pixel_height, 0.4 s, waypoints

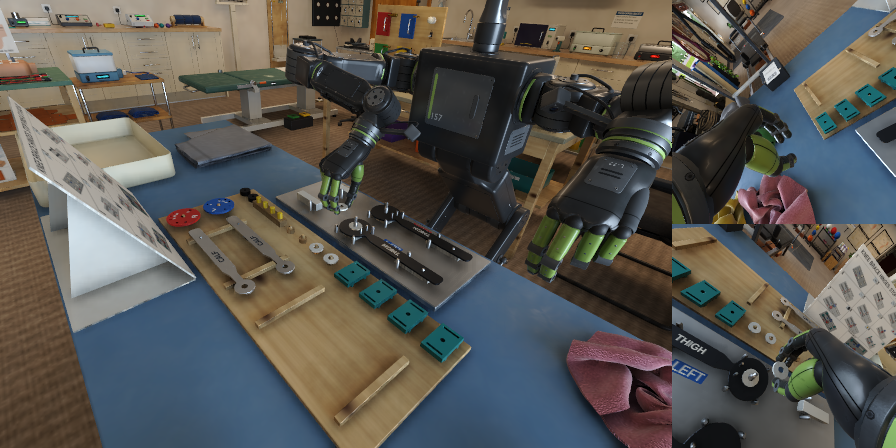R 27 361 630, -4 100 -2, -75 -4 -66, 23, tips 15 27 124, 24 66 125, 6 66 125, -10 42 58, -22 41 53. L 280 259 328, 1 100 -1, 75 0 66, 24, tips 15 -27 125, 24 -67 125, 6 -67 125, -10 -40 66, -21 -39 60. Base. Camera 440, 2 55 84, 100 -4 0

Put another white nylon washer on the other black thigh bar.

R377196078501500499486t501504499i499496499m500498499r500500500l500500500 L548261181500500500501t500501500i500500499m500500500r500501500l501500500 B500500500
